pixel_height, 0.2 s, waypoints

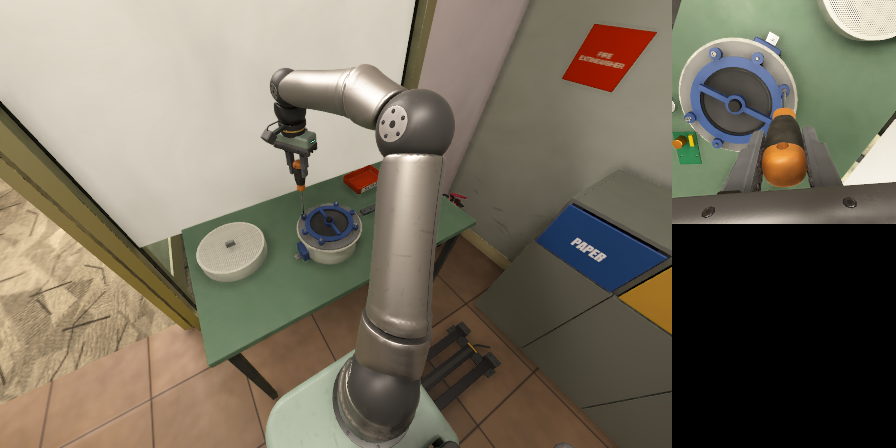R -109 419 606, 0 100 0, -89 0 45, 31. Base. Camera 722, 0 73 68, 100 0 0

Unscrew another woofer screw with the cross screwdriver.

R298170302500559500490
